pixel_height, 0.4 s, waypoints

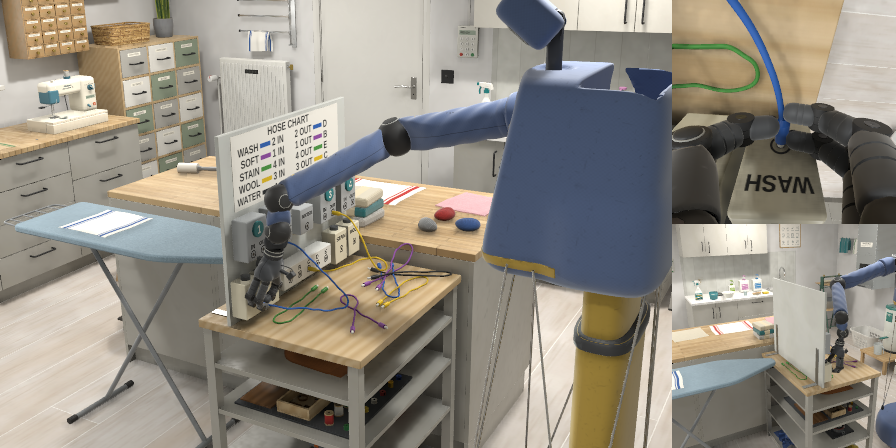R -254 1058 2375, -24 96 13, -50 0 -87, 4, tips 0 -16 159, 15 8 162, -15 13 161. Base. Camera 1134, -1 32 95, 100 2 0

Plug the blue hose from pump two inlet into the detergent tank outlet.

R261304075500500500496t500510495i500490494m500492496 B500500500
